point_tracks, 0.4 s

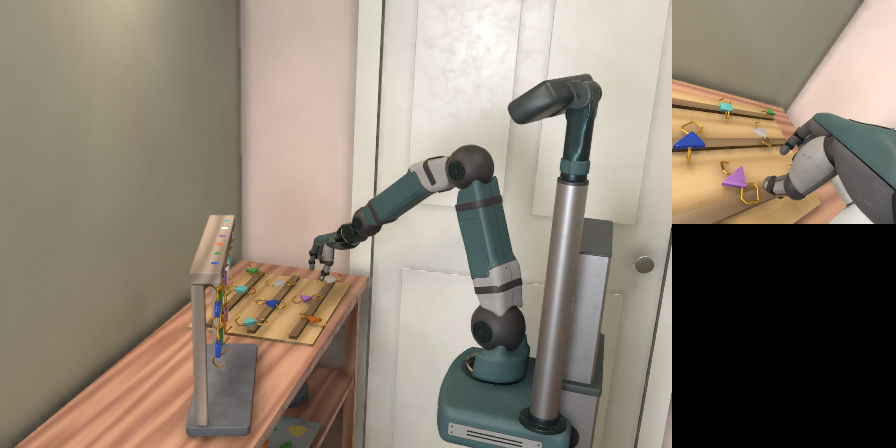R -50 126 1987, -29 89 35, -49 -45 75, 23, tips 15 20 125, 15 74 125, 6 43 74. Base. Camera 798, 3 -95 -30
0: (329.3, 230.1, 1.945)
1: (320.2, 274.0, 1.971)
2: (312.6, 266.0, 2.003)
3: (0.015, 0.020, 0.125)
4: (0.015, 0.074, 0.125)
5: (0.006, 0.043, 0.074)
base: (0.000, 0.000, 0.000)

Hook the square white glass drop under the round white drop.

0: (333.1, 222.6, 2.036)
1: (336.2, 265.0, 2.066)
2: (327.0, 259.5, 2.097)
